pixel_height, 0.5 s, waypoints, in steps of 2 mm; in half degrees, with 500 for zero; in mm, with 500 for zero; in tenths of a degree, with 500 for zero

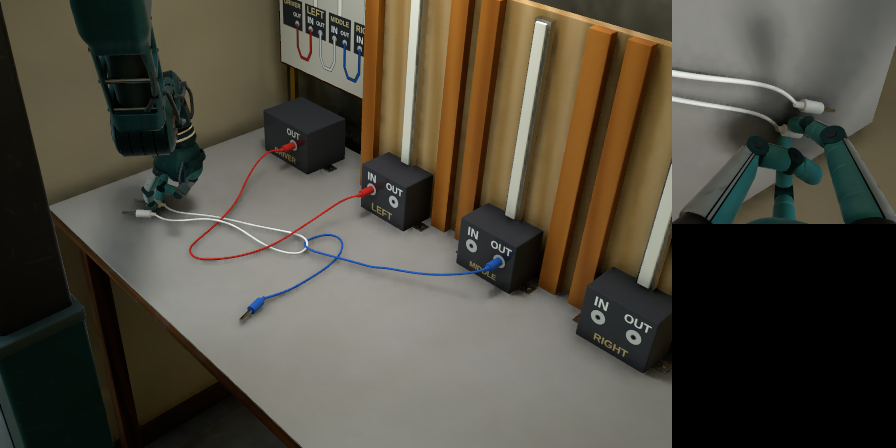R -340 803 1276, -41 90 11, -87 -43 23, 22, tips 0 30 107, 12 7 154, -12 7 154. Base. Camera 1638, 0 56 83, 100 -1 0

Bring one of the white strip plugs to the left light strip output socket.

R159191428500500500485t500500500i485491491m516491491 B500500500
